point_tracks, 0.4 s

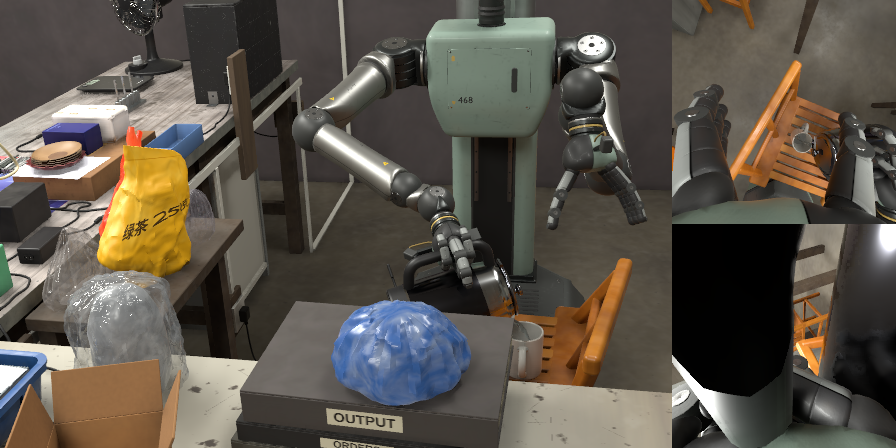R 246 111 1575, 16 65 -74, 18 72 67, 0, tips 0 -5 139, 23 -39 38, 0 -17 64, -23 -39 37. L 458 -11 1493, 7 99 -10, -100 7 0, 126, tips 0 76 145, 23 -74 147, 0 -74 147, -23 -74 147. Camera 1433, -7 -91 -40
0: (449.7, 240.0, 1.664)
1: (466.2, 279.1, 1.568)
2: (467.1, 286.3, 1.581)
3: (0.000, -0.005, 0.139)
4: (0.023, -0.039, 0.038)
5: (0.000, -0.017, 0.064)
6: (-0.023, -0.039, 0.037)
10: (587.1, 150.3, 1.506)
11: (552.7, 219.9, 1.493)
12: (635.1, 214.1, 1.493)
13: (0.000, 0.076, 0.145)
14: (0.023, -0.074, 0.147)
15: (0.000, -0.074, 0.147)
16: (-0.023, -0.074, 0.147)

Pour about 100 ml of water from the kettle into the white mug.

0: (450.2, 237.3, 1.661)
1: (466.5, 278.0, 1.568)
2: (467.1, 285.0, 1.581)
3: (0.000, 0.005, 0.136)
4: (0.023, 0.009, 0.018)
5: (0.000, 0.012, 0.021)
6: (-0.023, 0.015, 0.019)
10: (587.0, 149.9, 1.506)
11: (552.7, 219.5, 1.493)
12: (635.0, 213.6, 1.494)
